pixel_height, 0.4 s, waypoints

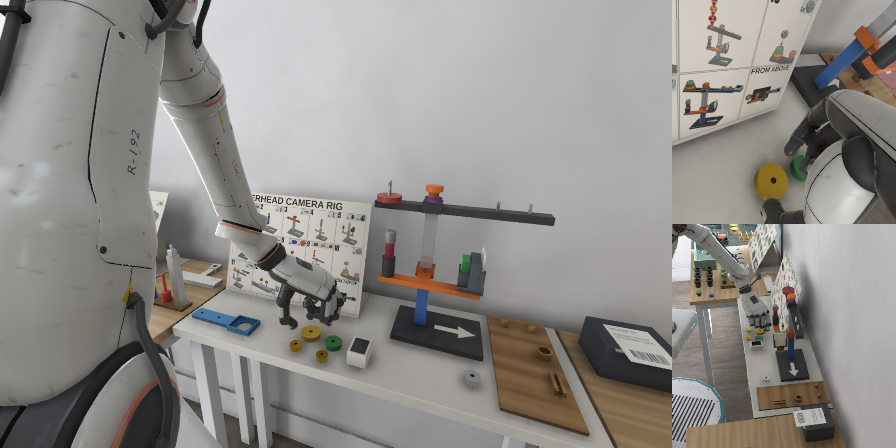R -56 446 602, 0 100 0, 98 0 18, 39, tips 21 25 167, 21 108 169, 9 62 105, -14 57 93, -30 56 85. Camera 481, 0 31 95, 100 -1 0

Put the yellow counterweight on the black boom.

R310327023500500499496t500504497i500496498m500500500r500500500l500500500
